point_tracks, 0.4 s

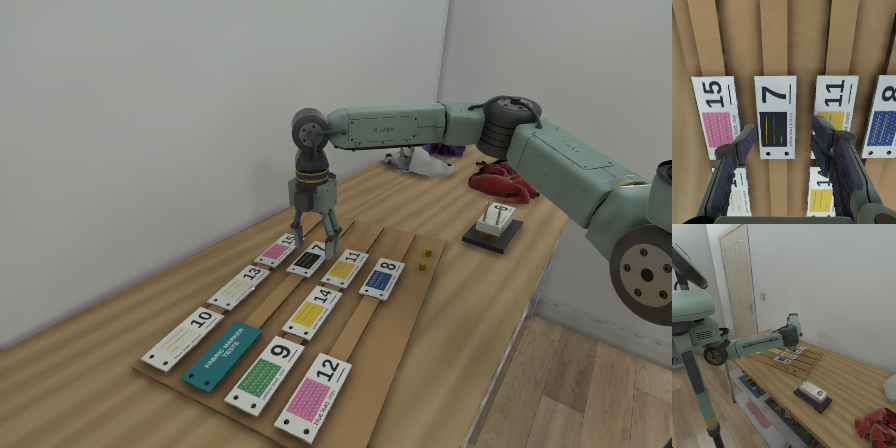R -45 43 778, 1 87 49, 90 21 -39, 68. Base. Camera 479, 0 -87 -49
0: (312.0, 191.8, 0.720)
1: (296.7, 238.2, 0.795)
2: (332.6, 247.5, 0.761)
base: (0.000, 0.000, 0.000)

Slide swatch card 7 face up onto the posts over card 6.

0: (305.8, 194.5, 0.718)
1: (290.6, 240.5, 0.794)
2: (326.5, 250.0, 0.761)
